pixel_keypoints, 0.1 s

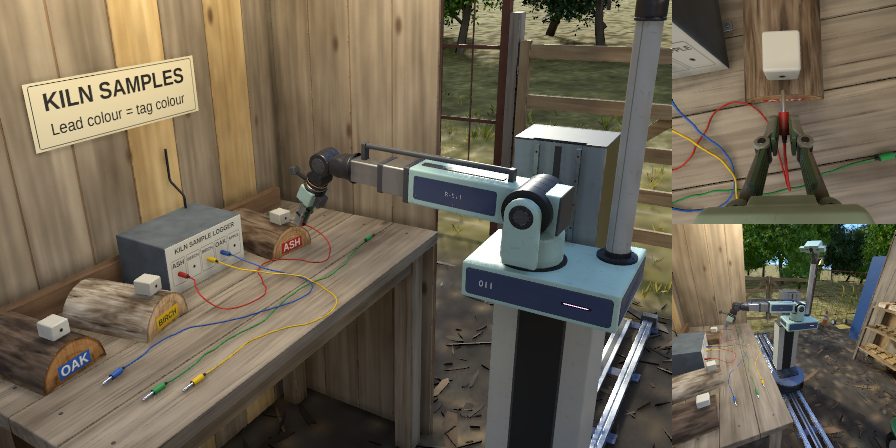R -104 -13 1921, -33 70 64, 67 -30 68, 13. Base. Camera 1680, -4 -93 -37

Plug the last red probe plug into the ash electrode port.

R474446505459491507463488502
